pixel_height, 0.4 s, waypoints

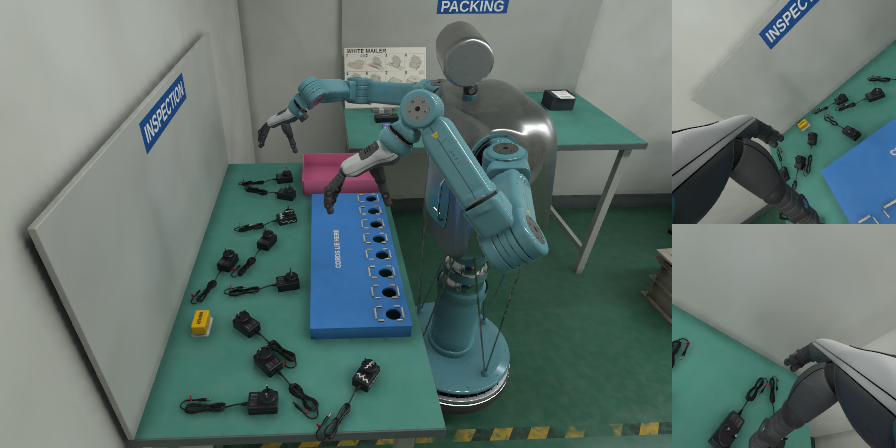R -191 637 1365, -7 100 0, -97 -7 25, 96, tips 15 -12 123, 21 106 124, 4 106 125. L 46 482 768, 0 100 0, 99 0 12, 96, tips 15 12 123, 21 -106 124, 4 -106 125. Base. Camera 838, 0 57 82, 100 0 0

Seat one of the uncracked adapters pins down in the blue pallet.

R281148192500506492500t500500500i500500500m500500500 L358202356
